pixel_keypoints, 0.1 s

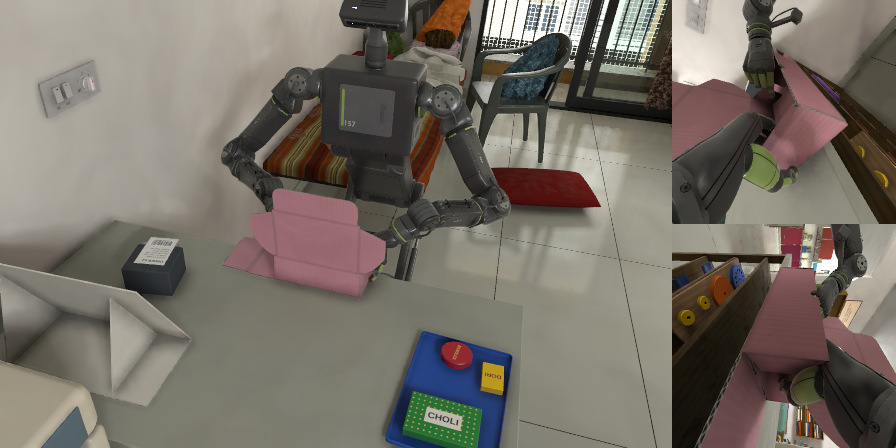R -124 93 1480, -20 91 -36, 93 6 -37, 0, tips 12 44 121, 16 55 125, 6 45 63, -10 43 56, -22 42 51. L 69 130 1435, -26 95 20, 94 29 -15, 42, tips 15 -22 124, 20 -79 125, 4 -79 125, -13 -76 122, -27 -78 109. Base. Camera 1703, 3 -84 -55

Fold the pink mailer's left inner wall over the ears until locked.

R463496505449556506456557507t507525487i506468481m500500500r500500500l500500500 L537510504537580501517572502t500497500i500504500m500502500r500503500l500503500 B500500500
